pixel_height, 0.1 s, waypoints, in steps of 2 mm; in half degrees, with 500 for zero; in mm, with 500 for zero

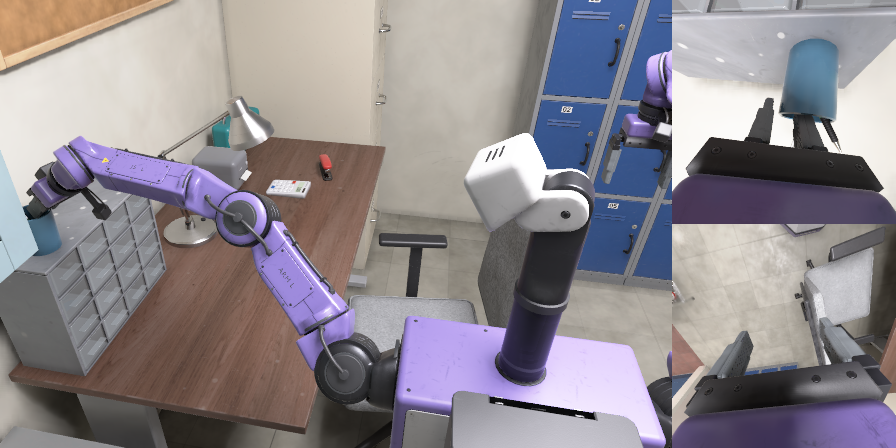R 593 488 914, 0 100 0, -98 0 20, 94. L -600 556 917, -68 65 34, -44 0 -90, 30. Camera 1670, 0 55 84, 100 0 0

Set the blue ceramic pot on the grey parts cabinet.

R634177591 L044195571501500500500
